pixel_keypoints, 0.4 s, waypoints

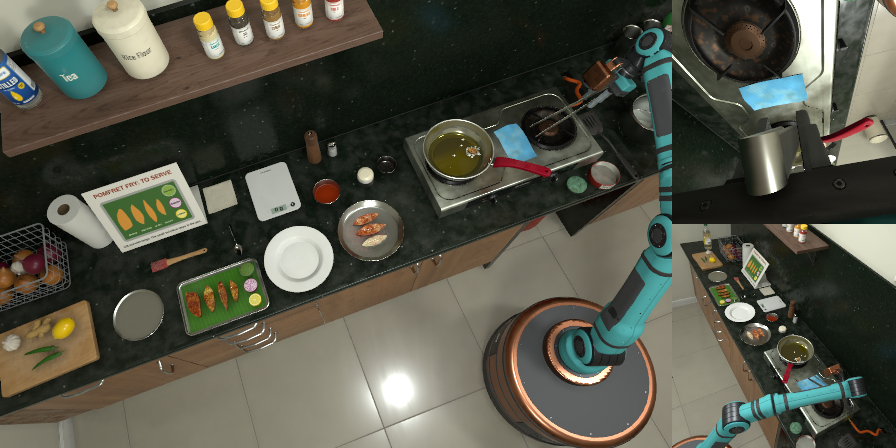R 827 -404 1425, -42 50 76, 33 86 -38, 25. Base. Camera 1498, -6 -39 -92

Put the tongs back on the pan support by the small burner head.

R784273500748309499753320501 B493471500
